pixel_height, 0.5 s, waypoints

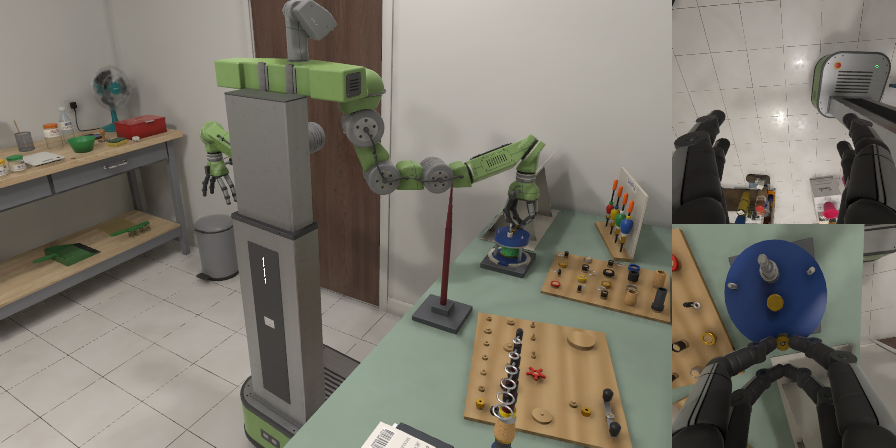R 594 695 1510, 0 100 0, -72 0 69, 11, tips 18 -14 145, 18 12 146, -18 4 145, -18 -5 145. L -478 696 1834, 0 100 0, 77 0 -63, 126, tips 18 74 147, 18 -74 147, -18 -74 147, -18 74 147. Base. Camera 820, -1 41 91, 100 3 0

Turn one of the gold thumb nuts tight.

R518222126500500500506t500496500i500503500m500504500r500497501 L219195124500500500500 B500500500
